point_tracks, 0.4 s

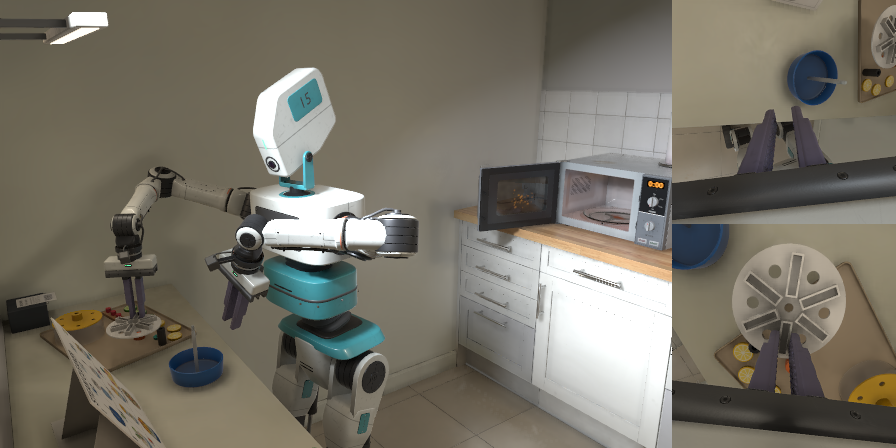R -558 251 1561, 2 96 27, -100 4 -7, 14. L -245 224 1305, -27 80 53, -67 -56 49, 22. Base. Camera 778, -3 -96 -27
0: (131.2, 272.3, 1.528)
1: (142.6, 312.0, 1.562)
2: (130.3, 312.7, 1.560)
10: (240.3, 280.3, 1.241)
11: (225.9, 312.7, 1.315)
12: (236.1, 324.0, 1.295)
base: (0.000, 0.000, 0.000)

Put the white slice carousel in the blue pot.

0: (154.8, 261.0, 1.480)
1: (165.7, 302.1, 1.514)
2: (154.4, 303.1, 1.510)
10: (253.0, 284.1, 1.208)
11: (236.2, 312.9, 1.289)
12: (245.6, 325.9, 1.269)
